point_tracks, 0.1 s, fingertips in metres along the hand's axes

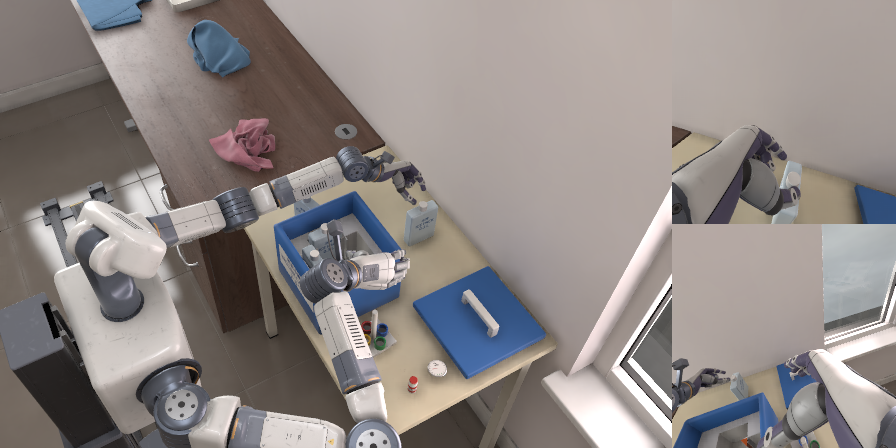R 89 68 1494, 4 -15 99, 100 2 -4, 96, tips 15 -12 123, 21 106 124, 4 106 125, -13 107 122, -28 104 102. L 222 -84 1852, 61 73 31, -51 66 -55, 26, tips 15 -18 125, 15 -75 126, 6 -44 74, -10 -40 66, -21 -40 59. Base. Camera 1557, -1 -64 -77
0: (376.3, 265.7, 1.375)
1: (348.9, 253.2, 1.496)
2: (401.7, 254.6, 1.492)
3 thumb: (0.015, -0.012, 0.123)
4 index: (0.021, 0.106, 0.124)
5 middle: (0.004, 0.106, 0.125)
6 ring: (-0.013, 0.107, 0.122)
7 little: (-0.028, 0.104, 0.102)
10: (390.8, 159.0, 1.815)
11: (412.7, 197.7, 1.839)
12: (420.2, 187.0, 1.865)
13 thumb: (0.015, -0.018, 0.125)
14 index: (0.015, -0.075, 0.126)
15 middle: (0.006, -0.044, 0.074)
16 ring: (-0.010, -0.040, 0.066)
17 little: (-0.021, -0.040, 0.059)
base: (0.000, 0.000, 0.000)

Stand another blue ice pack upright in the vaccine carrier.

0: (376.4, 265.8, 1.376)
1: (349.0, 253.3, 1.496)
2: (401.8, 254.7, 1.492)
10: (392.0, 162.6, 1.820)
11: (414.0, 201.0, 1.845)
12: (421.4, 190.3, 1.870)
